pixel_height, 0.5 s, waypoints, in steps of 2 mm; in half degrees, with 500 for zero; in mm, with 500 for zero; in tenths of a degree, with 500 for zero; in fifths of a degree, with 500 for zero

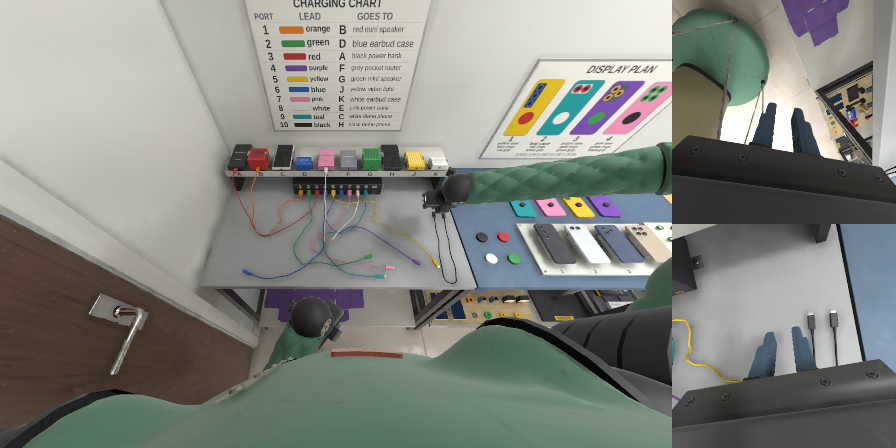R 346 671 560, -1 89 46, 100 1 0, 22. L -11 740 149, 22 97 8, 64 -20 74, 21. Base. Head -9 54. Camera 1552, 0 81 58, 100 0 0

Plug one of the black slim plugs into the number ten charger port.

R439209429501500499500 L332328406 B500500500
